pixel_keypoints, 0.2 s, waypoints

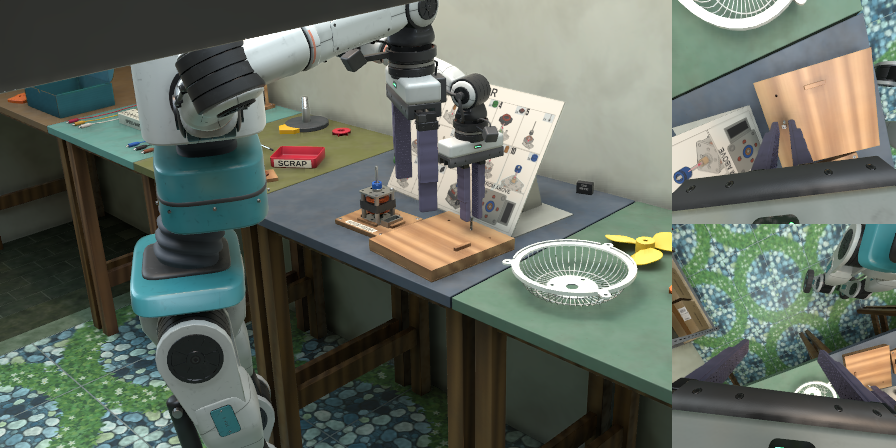R 115 -56 1266, 7 92 39, -17 -38 91, 128. L 280 -22 1811, 7 92 40, -89 23 -39, 18. Base. Camera 771, -6 -92 -39

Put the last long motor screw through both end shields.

L633401500630485502637480498 B500500500
